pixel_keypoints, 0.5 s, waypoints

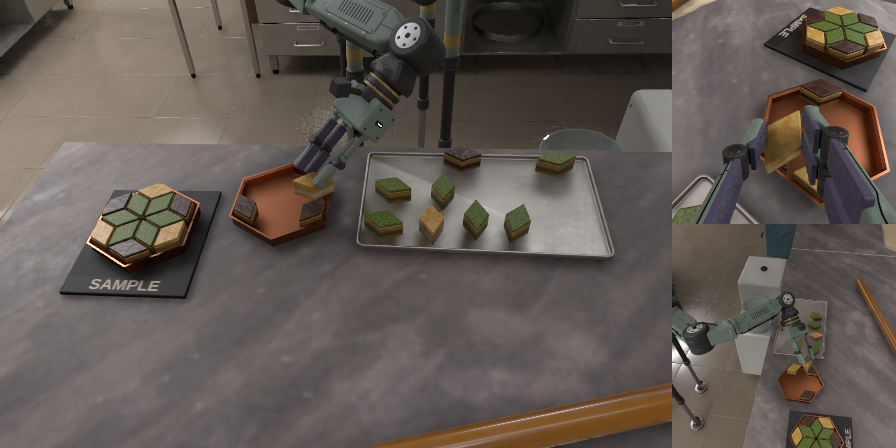R -32 -88 891, -64 74 21, -49 -60 63, 33. Camera 1541, -7 -69 -72

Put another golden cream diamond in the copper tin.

R488372474442467482433440481
